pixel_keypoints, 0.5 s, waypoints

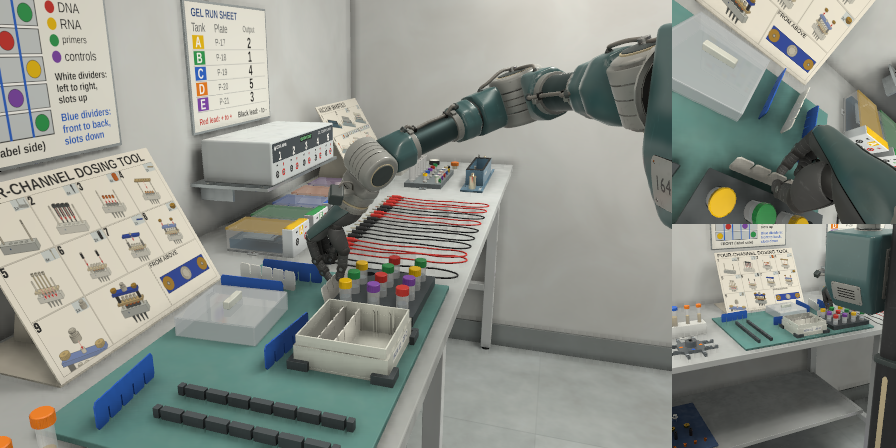R -3 93 1061, 18 95 24, -86 4 50, 0, tips 15 37 124, 16 57 125, 7 44 74, -10 40 66, -21 39 59. Camera 439, -2 -96 -28

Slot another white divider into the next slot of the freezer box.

R484482502t500505500i501494500m500501499r500500500l500500500
